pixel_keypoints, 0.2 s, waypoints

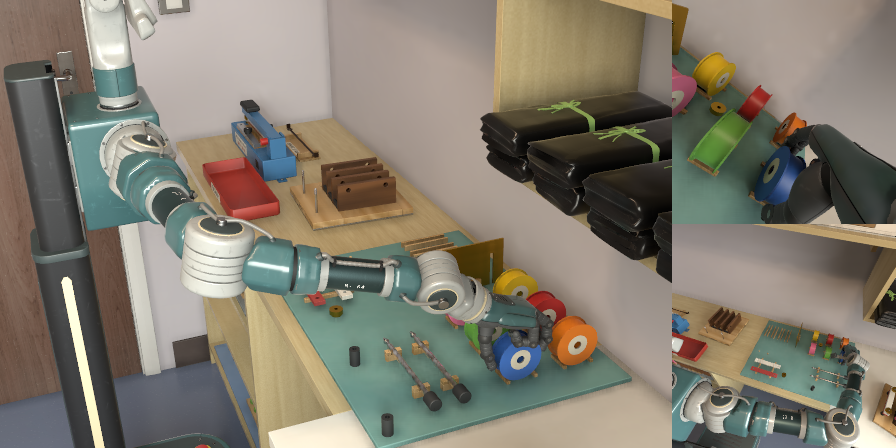R 286 205 1367, 24 85 47, 91 -37 19, 71, tips 15 5 124, 23 91 125, 6 91 125, -9 40 62, -21 39 55. Base. Camera 833, -4 -90 -43

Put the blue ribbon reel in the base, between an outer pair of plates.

R665599500656703501697675499t500510500i500494501m500495500r500500497l500500499 B500500500
